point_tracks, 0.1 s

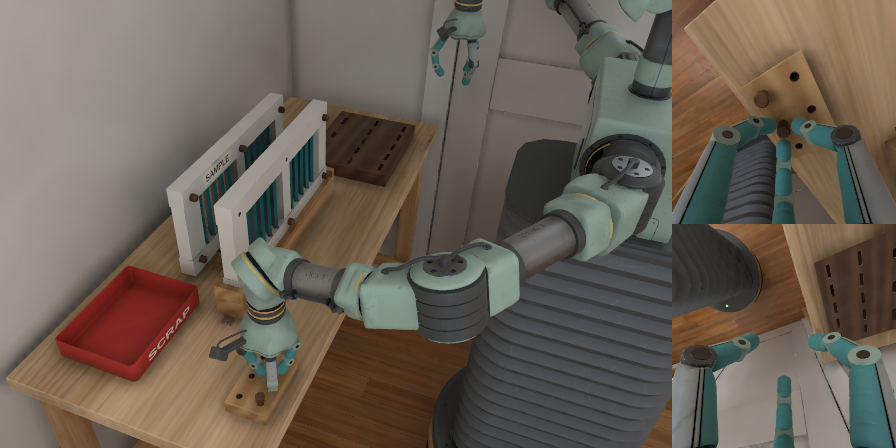R 285 -355 1410, -2 79 61, -31 -59 75, 62, tips 0 -39 147, 33 19 146, -34 20 147. L -110 253 1024, -2 79 62, -93 -23 27, 21, tips 0 18 146, 16 -9 147, -16 -10 146. Base. Camera 847, 2 -79 -61
0: (464.6, 20.1, 1.337)
1: (465.2, 78.3, 1.379)
2: (449.1, 64.4, 1.441)
3: (0.000, -0.039, 0.147)
4: (0.033, 0.019, 0.146)
5: (-0.034, 0.020, 0.147)
10: (266.7, 323.5, 0.951)
11: (259.6, 368.3, 1.030)
12: (281.3, 375.5, 1.019)
13: (0.000, 0.018, 0.146)
14: (0.016, -0.009, 0.147)
15: (-0.016, -0.010, 0.146)
base: (0.000, 0.000, 0.000)

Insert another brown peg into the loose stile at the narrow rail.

0: (464.6, 20.1, 1.337)
1: (465.3, 78.3, 1.379)
2: (449.1, 64.4, 1.441)
4: (0.033, 0.020, 0.146)
10: (266.9, 325.3, 0.952)
11: (261.7, 370.5, 1.030)
12: (279.4, 376.4, 1.021)
13: (0.000, 0.014, 0.146)
14: (0.012, -0.006, 0.147)
15: (-0.012, -0.008, 0.146)
